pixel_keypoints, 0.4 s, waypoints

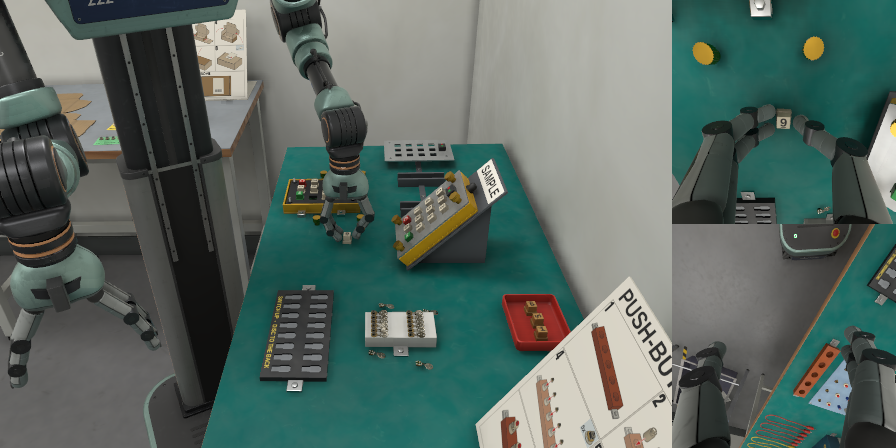R -293 152 673, 4 84 54, 91 -26 34, 126, tips 0 -75 146, 12 74 147, -12 74 147. L 24 16 1193, 4 84 54, 99 3 -12, 20, tips 0 19 146, 12 -18 147, -12 -18 147. Base. Camera 679, -4 -84 -54

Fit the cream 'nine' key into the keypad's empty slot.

R220570500184725500314662500 L508434501517510501504509500t500494500i500506500m500506500 B501500500
